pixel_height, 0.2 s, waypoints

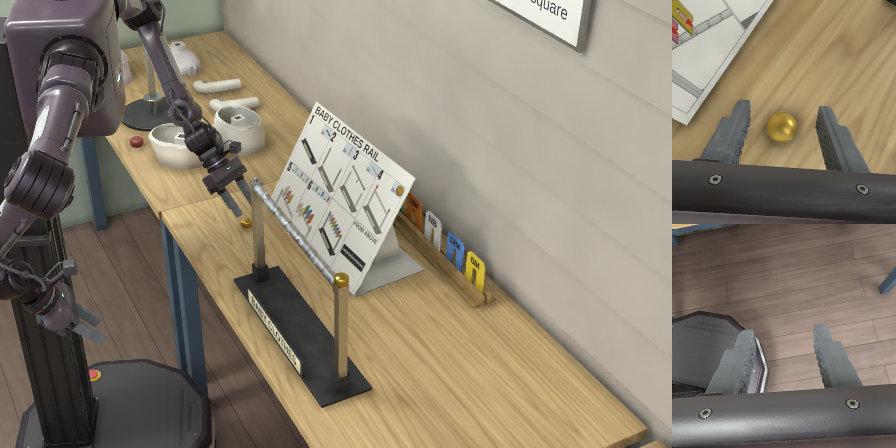R -473 1253 1468, 60 77 24, 36 0 -93, 46. L -232 1370 2090, 53 77 -34, -54 0 -84, 52. Base. Camera 1430, 0 56 83, 100 0 0

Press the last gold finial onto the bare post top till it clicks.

R095328177 L245215030500500500500 B500500500
